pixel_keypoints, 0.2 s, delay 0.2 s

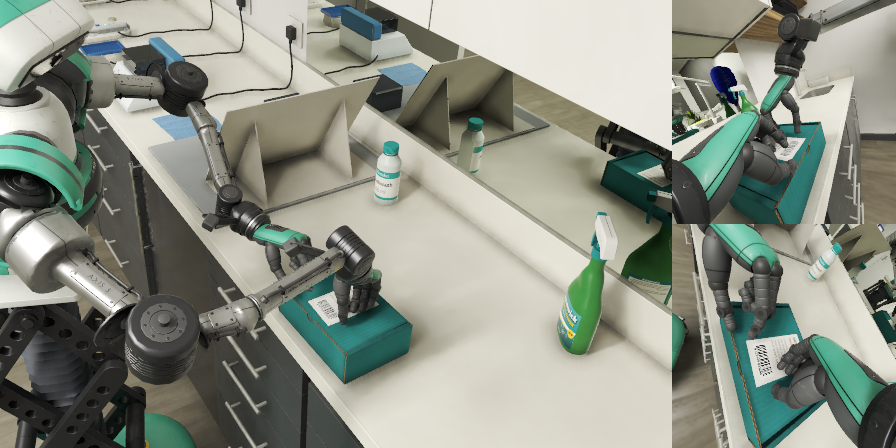R 18 162 1274, -7 88 48, 23 -45 86, 23, tips 15 28 125, 21 66 126, 4 66 126, -13 66 122, -27 68 109. L -68 119 1300, 32 95 3, -84 27 46, 11, tips 16 -28 124, 15 -65 126, 6 -43 75, -10 -40 66, -22 -39 59. Base. Camera 956, 5 -82 -58

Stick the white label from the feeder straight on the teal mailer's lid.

R504552491496647488502625493t500500500i500513501m501501500r500500500l500500500 L422451496433546499453536492t500512500i500487500m500500499r500500500l500500500
